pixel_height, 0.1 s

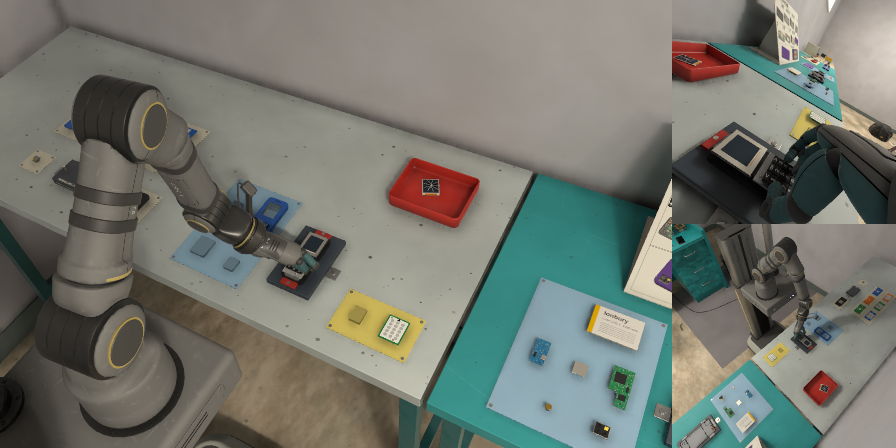R -130 934 687, 17 95 28, 87 -1 -50, 17, tips 14 19 91, 14 60 92, 5 37 62. Base. Camera 962, -5 77 64, 100 7 0

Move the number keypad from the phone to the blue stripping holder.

R298261032500500500485t500502499i501494499m500500497 B500500500
